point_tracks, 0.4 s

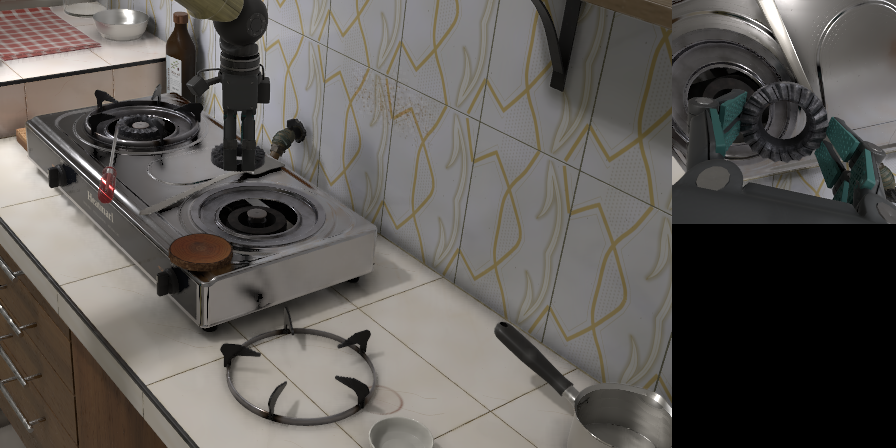R -164 -121 1576, -6 87 48, -10 -48 87, 90. Camera 836, 8 -88 -48
0: (238.8, 83.8, 1.518)
1: (238.2, 165.0, 1.528)
2: (237.4, 137.9, 1.623)

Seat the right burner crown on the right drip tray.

0: (257.3, 119.9, 1.474)
1: (256.5, 201.1, 1.490)
2: (254.9, 175.3, 1.572)
